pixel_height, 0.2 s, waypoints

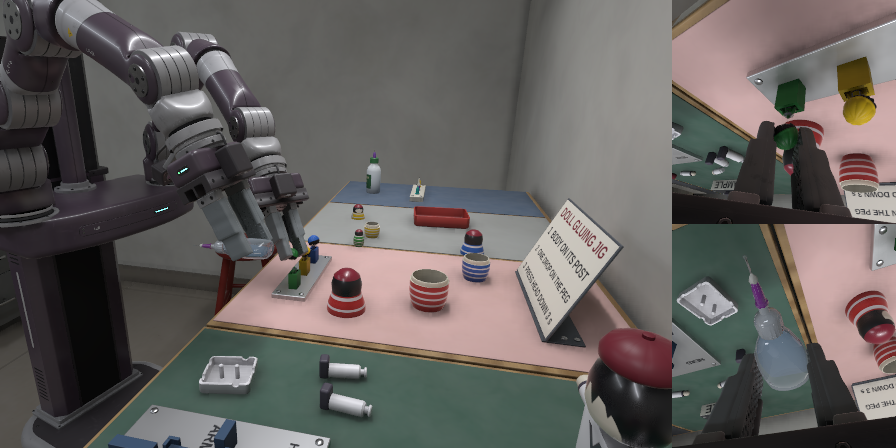R -106 189 522, 45 88 -17, 36 0 93, 38. L -66 253 664, 34 82 -47, 80 1 60, 18. Base. Camera 324, 0 30 95, 100 -1 0

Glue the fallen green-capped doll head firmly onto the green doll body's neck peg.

R248242134500500500499 L294256060499500500496 B500500500
